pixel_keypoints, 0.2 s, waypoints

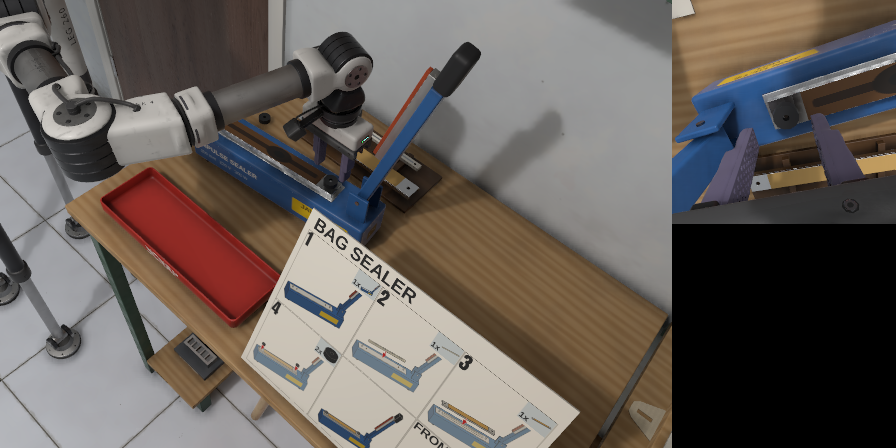R -6 -101 1031, -8 58 81, -76 -56 33, 46. Base. Camera 1725, 9 -59 -81

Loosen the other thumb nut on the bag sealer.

R501339505509430504481399505 B500500500
